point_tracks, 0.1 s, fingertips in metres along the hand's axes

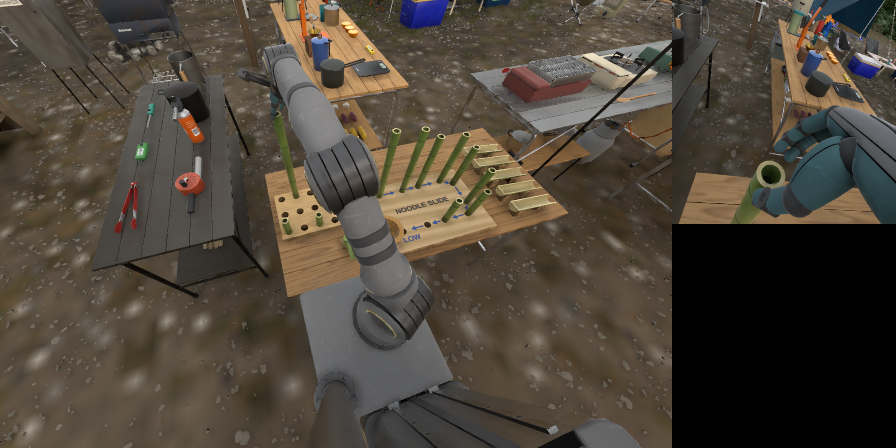R -176 -334 656, -38 42 82, 16 -85 51, 40, tips 13 13 104, 18 66 106, 3 66 105. Base. Head -17 59. Camera 817, 0 -52 -86
0: (283.1, 68.7, 0.558)
1: (272.0, 115.3, 0.641)
2: (278.0, 103.4, 0.672)
3 thumb: (0.013, 0.013, 0.104)
4 index: (0.018, 0.066, 0.106)
5 middle: (0.003, 0.066, 0.105)
base: (0.000, 0.000, 0.000)
head: (-0.299, 1.026)

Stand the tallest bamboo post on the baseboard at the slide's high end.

0: (287.3, 90.4, 0.603)
1: (276.5, 131.3, 0.686)
2: (281.9, 119.4, 0.716)
head: (-0.296, 1.027)
